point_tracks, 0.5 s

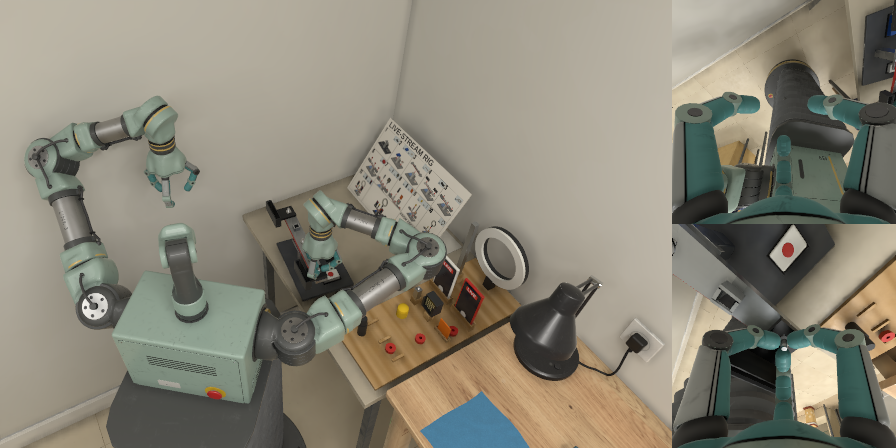R -49 132 1513, -6 72 69, 62 57 -54, 10, tips 0 -13 133, 12 6 133, -12 6 132. L -417 -77 1376, -6 69 72, 82 -38 43, 59, tips 0 38 139, 32 -19 139, -32 -19 139. Base. Camera 1340, 6 -68 -73
0: (319.2, 240.4, 1.430)
1: (314.4, 266.7, 1.521)
2: (321.0, 273.4, 1.505)
3: (0.000, -0.013, 0.133)
4: (0.012, 0.006, 0.133)
5: (-0.012, 0.006, 0.132)
10: (164.3, 156.4, 1.289)
11: (186.8, 187.3, 1.393)
12: (157.5, 198.3, 1.359)
13: (0.000, 0.038, 0.139)
14: (0.032, -0.019, 0.139)
15: (-0.032, -0.019, 0.139)
base: (0.000, 0.000, 0.000)

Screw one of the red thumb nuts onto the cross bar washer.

0: (319.2, 240.3, 1.430)
1: (313.3, 265.5, 1.524)
2: (322.1, 274.4, 1.502)
3: (0.000, -0.018, 0.133)
4: (0.016, 0.008, 0.133)
5: (-0.015, 0.008, 0.132)
10: (164.3, 156.4, 1.289)
11: (186.8, 187.3, 1.393)
12: (157.4, 198.3, 1.360)
13: (0.000, 0.038, 0.140)
14: (0.033, -0.019, 0.139)
